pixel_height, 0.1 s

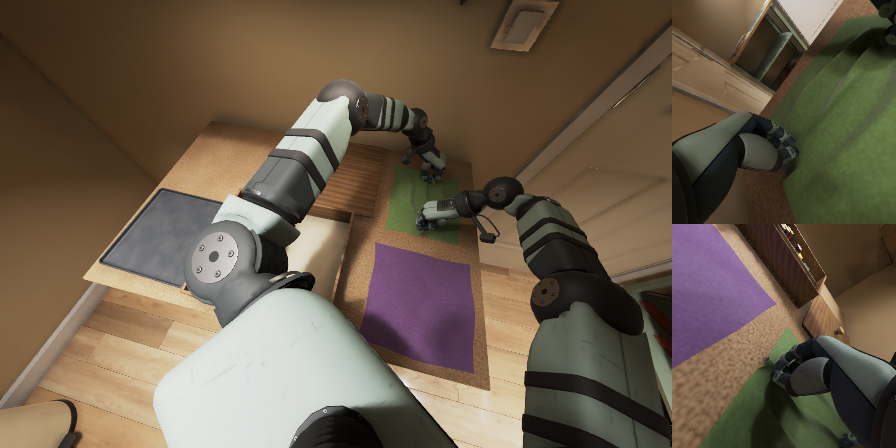R 253 553 309, 0 100 1, -96 0 27, 0, tips 15 39 102, 18 52 104, 4 41 105, -11 44 102. L 293 554 490, 0 100 0, -96 0 26, 0, tips 16 -38 103, 20 -50 104, 5 -41 104, -8 -35 48. Base. Head 48 60. Camera 566, 0 87 50, 100 0 0

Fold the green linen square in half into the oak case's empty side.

R426225018500500500500t500509496i499497499m500494497r500500500 L427176017500500500500t498488494i500502499m499507497r499499499 B500500500
